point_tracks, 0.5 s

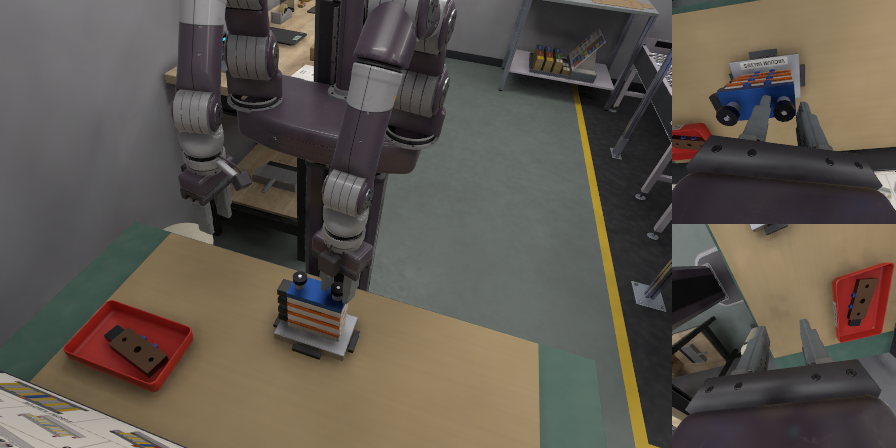R -232 -11 829, -6 74 67, -44 58 -68, 44. L 4 119 798, -6 75 66, 80 43 -41, 38. Base. Camera 784, 6 -74 -66
0: (205.5, 165.5, 0.749)
1: (224.4, 208.0, 0.851)
2: (203.5, 227.2, 0.807)
10: (341.8, 240.3, 0.719)
11: (350.0, 295.2, 0.786)
12: (324.7, 279.9, 0.810)
base: (0.000, 0.000, 0.000)

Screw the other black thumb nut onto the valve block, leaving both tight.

0: (205.6, 165.5, 0.748)
1: (224.4, 208.0, 0.851)
2: (203.6, 227.2, 0.807)
10: (342.0, 240.5, 0.719)
11: (350.0, 281.5, 0.811)
12: (323.6, 293.5, 0.785)
